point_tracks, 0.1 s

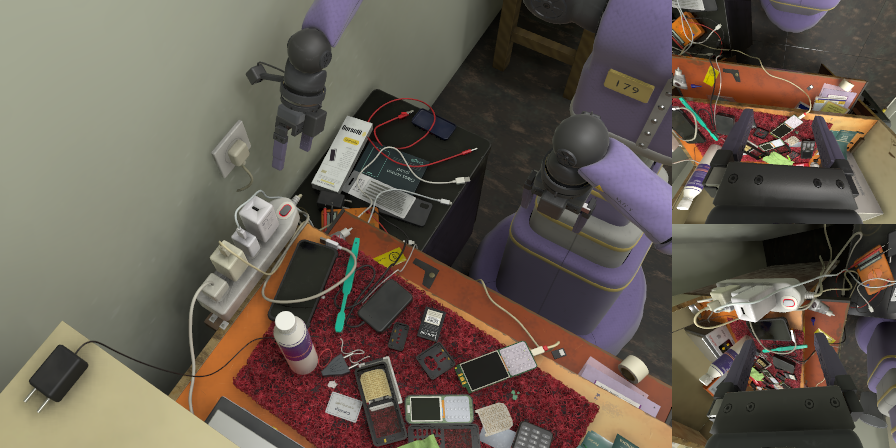R -70 -116 1117, -18 76 62, 52 -46 72, 68. L 308 -17 982, 9 46 88, 83 46 -32, 68. Camera 1082, -9 -46 -88
0: (302.5, 85.4, 1.043)
1: (275.7, 162.0, 1.086)
2: (306.5, 141.1, 1.149)
10: (569.4, 166.0, 0.875)
11: (581.2, 225.0, 0.967)
12: (523.5, 197.1, 0.996)

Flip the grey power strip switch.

done
